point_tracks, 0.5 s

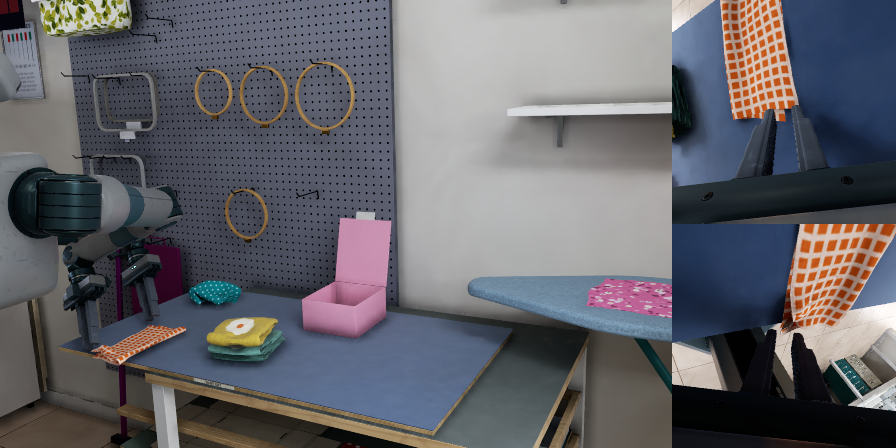R -638 308 1722, 29 85 -44, 76 -49 -43, 20. L -535 262 1922, 33 86 -39, -75 49 45, 20. Base. Camera 657, -4 -98 -20
0: (84.4, 299.6, 1.775)
1: (85.4, 344.1, 1.731)
2: (94.5, 337.9, 1.713)
10: (142.1, 276.5, 1.969)
11: (146.8, 316.2, 1.931)
12: (155.4, 310.3, 1.913)
base: (0.000, 0.000, 0.000)

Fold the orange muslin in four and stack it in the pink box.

0: (82.6, 296.7, 1.777)
1: (83.6, 341.1, 1.733)
2: (92.7, 334.9, 1.715)
10: (140.3, 274.0, 1.971)
11: (145.0, 313.6, 1.933)
12: (153.6, 307.7, 1.915)
